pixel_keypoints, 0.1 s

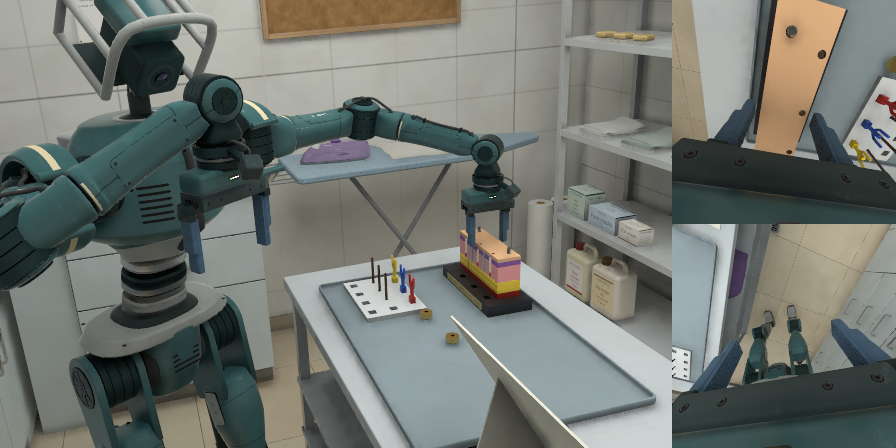R -144 35 964, 6 94 33, -65 29 -70, 110. L 350 33 1610, 7 94 33, -97 14 -21, 67. Base. Camera 1573, -6 -94 -33

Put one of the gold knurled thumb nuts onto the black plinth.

R385411500 L646436491628515491662507492 B500500500
